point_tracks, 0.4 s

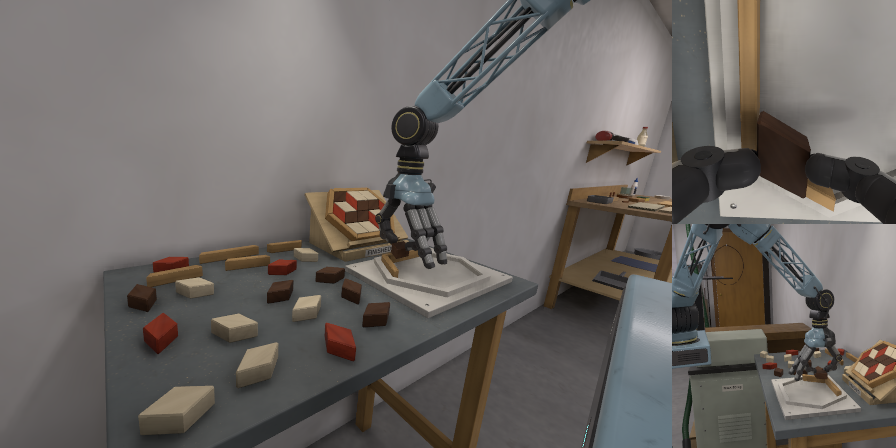R 159 53 752, -6 97 25, 58 24 -78, 30, tips 0 -28 158, 30 97 176, 0 25 161, -30 108 170. Base. Camera 295, 7 -97 -24
0: (405.7, 196.1, 0.721)
1: (392.4, 241.7, 0.771)
2: (407.8, 247.7, 0.732)
3: (0.000, -0.028, 0.158)
4: (0.030, 0.097, 0.176)
5: (0.000, 0.025, 0.161)
6: (-0.030, 0.108, 0.170)
base: (0.000, 0.000, 0.000)

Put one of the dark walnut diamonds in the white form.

0: (402.5, 201.0, 0.727)
1: (392.9, 247.4, 0.769)
2: (403.8, 251.4, 0.741)
3: (0.000, -0.025, 0.156)
4: (0.030, 0.099, 0.174)
5: (0.000, 0.021, 0.159)
6: (-0.030, 0.110, 0.168)
